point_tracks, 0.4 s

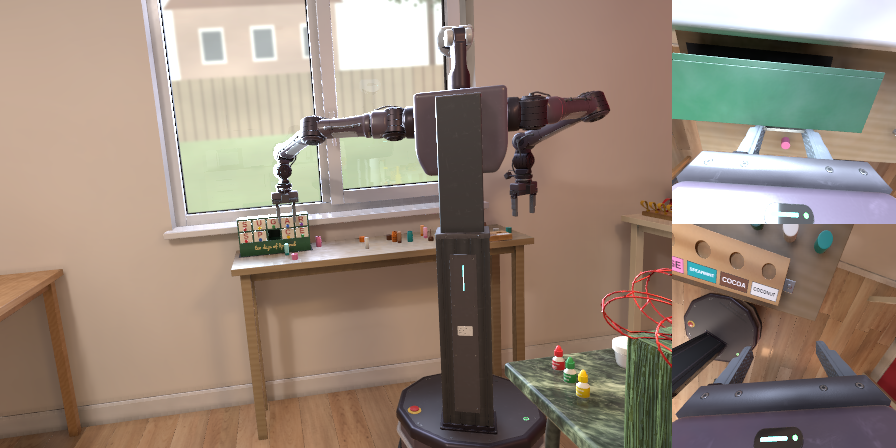R 766 -50 2010, 7 98 18, 87 -15 47, 90. L -209 -18 2102, 8 98 17, 99 -10 12, 51. Base. Camera 481, -7 -98 -17
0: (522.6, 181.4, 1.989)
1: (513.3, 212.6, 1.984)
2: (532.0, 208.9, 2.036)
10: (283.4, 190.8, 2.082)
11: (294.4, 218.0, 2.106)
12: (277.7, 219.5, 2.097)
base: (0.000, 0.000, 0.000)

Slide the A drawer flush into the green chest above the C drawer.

0: (522.6, 181.4, 1.989)
1: (513.3, 212.6, 1.984)
2: (532.0, 208.8, 2.036)
10: (283.3, 191.2, 2.071)
11: (296.0, 218.2, 2.100)
12: (275.7, 220.1, 2.090)
